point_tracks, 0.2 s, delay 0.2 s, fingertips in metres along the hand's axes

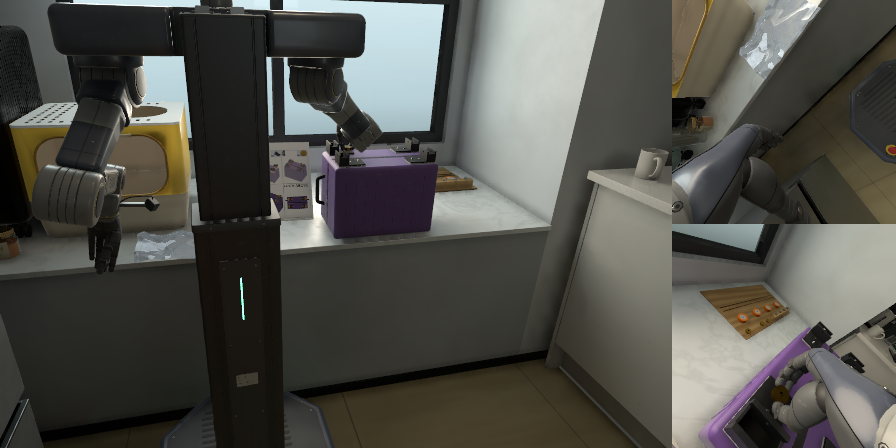R 42 -283 1677, -4 90 44, 87 -19 46, 19, tips 13 29 124, 24 62 125, 6 63 125, -10 41 57, -21 40 52. L -566 108 1127, -16 98 -10, 30 -5 -95, 96, tips 15 12 123, 21 -106 124, 4 -106 125, -13 -107 122, -28 -104 102. Base. Camera 1392, 3 -91 -41
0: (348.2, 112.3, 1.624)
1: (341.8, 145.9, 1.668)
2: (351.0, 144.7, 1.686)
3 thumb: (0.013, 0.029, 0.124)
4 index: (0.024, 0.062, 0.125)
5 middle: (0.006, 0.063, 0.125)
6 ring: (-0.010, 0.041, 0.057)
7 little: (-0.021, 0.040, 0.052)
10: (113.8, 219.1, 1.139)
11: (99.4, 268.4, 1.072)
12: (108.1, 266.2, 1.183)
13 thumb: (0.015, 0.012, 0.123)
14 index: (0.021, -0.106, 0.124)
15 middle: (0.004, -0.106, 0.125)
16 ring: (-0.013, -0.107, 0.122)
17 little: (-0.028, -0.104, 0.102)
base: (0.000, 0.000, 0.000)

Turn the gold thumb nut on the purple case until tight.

0: (347.3, 112.1, 1.627)
1: (343.0, 145.0, 1.681)
2: (349.5, 145.4, 1.678)
3 thumb: (0.019, 0.049, 0.118)
4 index: (0.023, 0.054, 0.123)
5 middle: (0.006, 0.055, 0.122)
6 ring: (-0.011, 0.042, 0.056)
10: (113.8, 219.0, 1.139)
11: (99.4, 268.3, 1.072)
12: (108.1, 266.2, 1.183)
